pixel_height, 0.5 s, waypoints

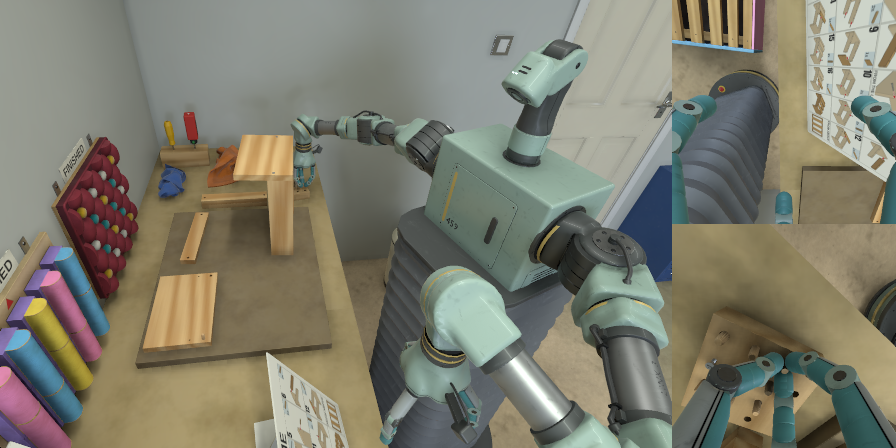R -80 852 1312, 0 100 0, 33 0 -94, 4, tips 0 -9 148, 9 5 148, -10 5 148. L 164 582 291, 0 100 0, -77 0 -64, 128, tips 0 72 147, 63 -36 147, -62 -36 146. Base. Camera 900, 4 63 78, 100 -6 0

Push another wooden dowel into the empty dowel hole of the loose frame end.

R302182047500500500496t500508494i489494492m511494492 L419404318500500500501t500501500i500500500m500500500 B500500500
